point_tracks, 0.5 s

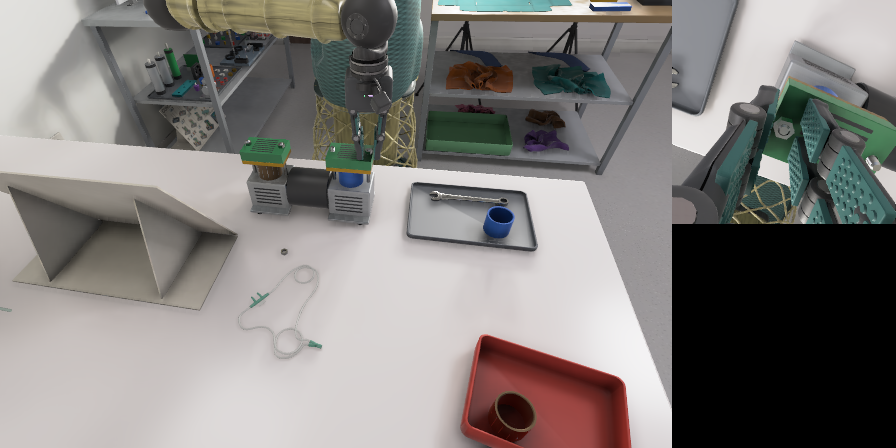R 64 -156 754, 6 71 71, -100 -1 10, 20. Base. Camera 603, -5 -70 -71
0: (367.8, 85.8, 0.669)
1: (377.9, 144.2, 0.752)
2: (357.4, 144.3, 0.756)
base: (0.000, 0.000, 0.000)

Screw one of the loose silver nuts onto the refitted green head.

0: (367.6, 86.0, 0.669)
1: (372.6, 144.4, 0.753)
2: (362.4, 144.4, 0.755)
